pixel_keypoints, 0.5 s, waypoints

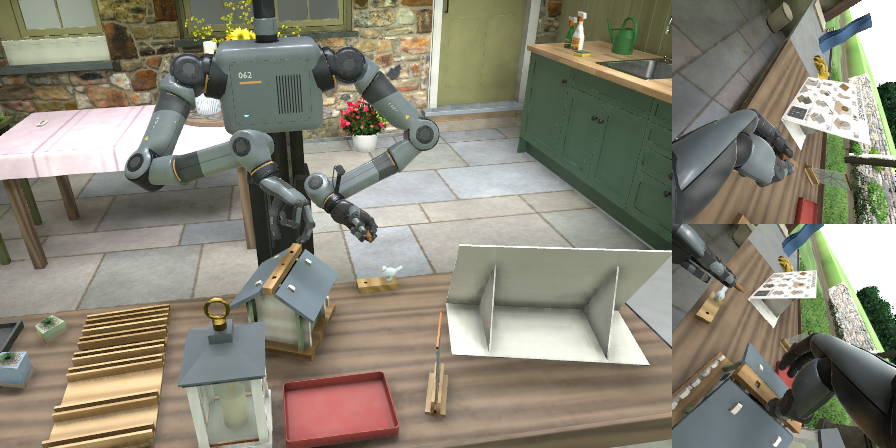R -106 25 1182, -8 98 16, 96 11 -25, 44, tips 17 16 124, 26 77 124, 6 77 125, -13 40 67. L 81 21 1343, 19 47 -86, -80 -44 -42, 2, tips 16 -37 123, 24 -56 125, 6 -55 124, -13 -42 57. Base. Camera 1640, -3 -88 -47

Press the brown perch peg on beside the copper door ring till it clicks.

R456438500439513501467518499t500500500i500500500m500500500r500500500 L495514485485546486491547479t503475490i499514494m500512494r500501500 B500500500
